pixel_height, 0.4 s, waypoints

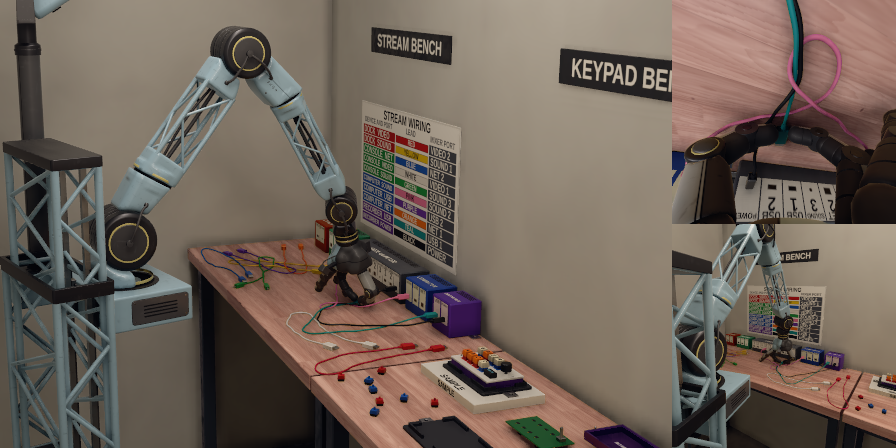R 64 810 2609, 17 96 22, -63 -7 77, 11, tips 0 -19 158, 30 125 157, 0 15 161, -30 121 160. Base. Camera 818, 0 23 97, 100 -1 0

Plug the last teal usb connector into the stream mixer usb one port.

R357294024500499501489t500503498i500494505m500494497r500501499 B500500501
